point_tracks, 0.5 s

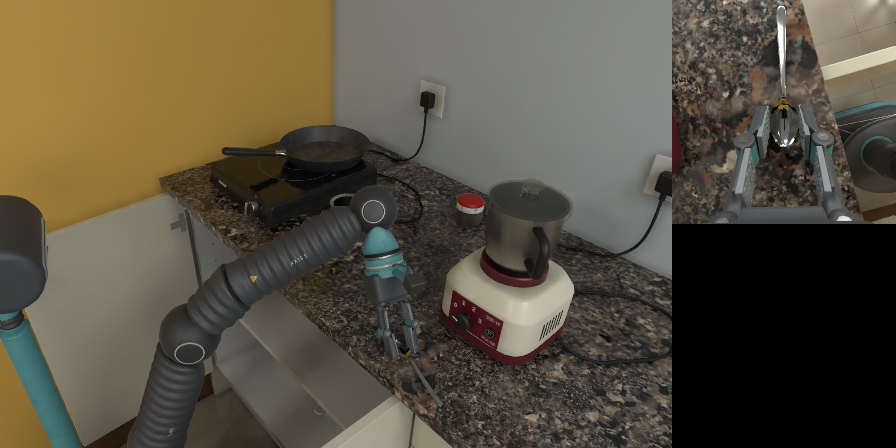R 110 203 855, 21 97 9, -90 23 -36, 27. Camera 1561, 1 -84 -54
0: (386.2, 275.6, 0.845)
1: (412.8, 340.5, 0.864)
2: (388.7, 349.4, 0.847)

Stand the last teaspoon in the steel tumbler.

0: (368.6, 247.6, 0.829)
1: (396.5, 309.2, 0.862)
2: (385.8, 314.1, 0.858)
